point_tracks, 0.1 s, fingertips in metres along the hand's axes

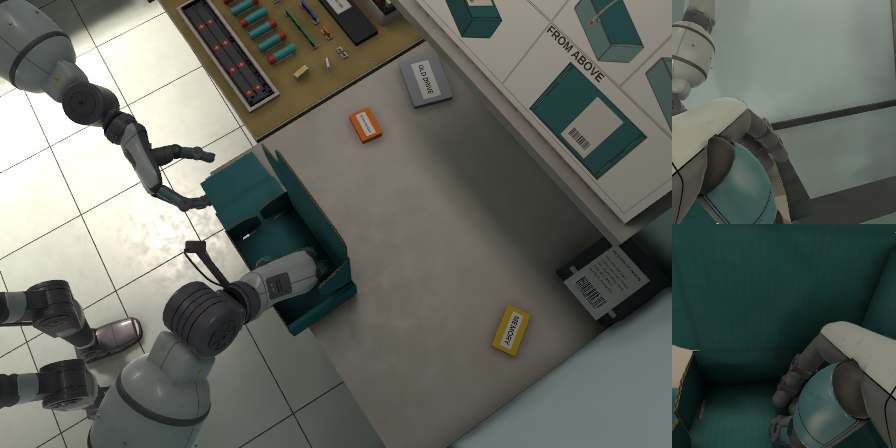R -79 66 943, -1 -11 99, 98 -19 -1, 12, tips 21 42 153, 29 74 155, 6 74 154. L -268 -94 1066, 91 9 40, -7 -93 36, 75, tips 21 -10 153, 30 -105 154, 6 -105 154. Base. Camera 934, -6 -33 -94
0: (286.1, 272.8, 0.824)
1: (282.7, 260.9, 0.943)
2: (299.9, 257.6, 0.943)
3 thumb: (0.021, 0.042, 0.153)
4 index: (0.029, 0.074, 0.155)
5 middle: (0.006, 0.074, 0.154)
10: (142.0, 169.7, 1.018)
11: (204.7, 156.7, 1.083)
12: (203.7, 198.3, 1.049)
13 thumb: (0.021, -0.010, 0.153)
14 index: (0.030, -0.105, 0.154)
15 middle: (0.006, -0.105, 0.154)
base: (0.000, 0.000, 0.000)

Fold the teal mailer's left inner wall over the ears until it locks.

0: (287.7, 273.8, 0.831)
1: (282.0, 262.1, 0.951)
2: (302.1, 258.3, 0.951)
3 thumb: (0.021, 0.041, 0.153)
4 index: (0.030, 0.074, 0.155)
5 middle: (0.004, 0.086, 0.159)
10: (141.4, 165.3, 1.010)
11: (205.1, 155.4, 1.073)
12: (203.2, 193.6, 1.038)
13 thumb: (0.021, -0.017, 0.153)
14 index: (0.030, -0.100, 0.154)
15 middle: (0.006, -0.103, 0.154)
